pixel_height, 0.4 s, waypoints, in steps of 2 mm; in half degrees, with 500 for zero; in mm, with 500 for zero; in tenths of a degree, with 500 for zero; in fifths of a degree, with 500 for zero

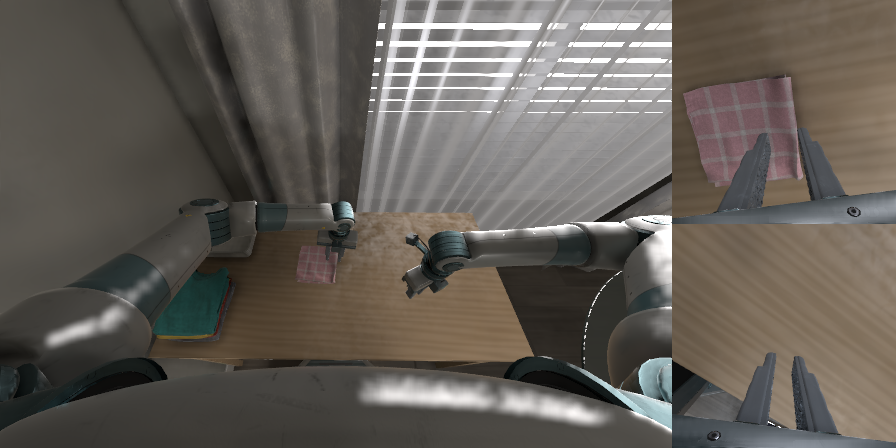R 238 679 227, 0 100 0, 91 0 42, 20. L -10 769 390, -10 100 1, 99 10 -8, 33. Base. Head 0 54. Camera 1591, 0 82 58, 100 0 0

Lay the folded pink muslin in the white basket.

R413291456 L333262387500499500500 B500500500
